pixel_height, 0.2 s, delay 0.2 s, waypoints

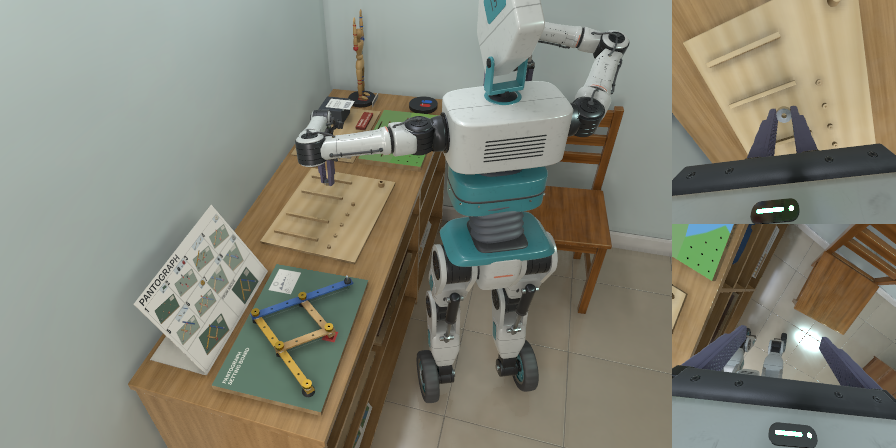R 520 1012 1776, 0 100 0, 100 0 9, 128. L -126 1226 1643, -1 100 1, 83 1 -55, 23. Base. Camera 1344, -5 66 75, 100 8 0

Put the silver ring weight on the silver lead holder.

R504097331500500500500 L333200118499496500495 B500500501
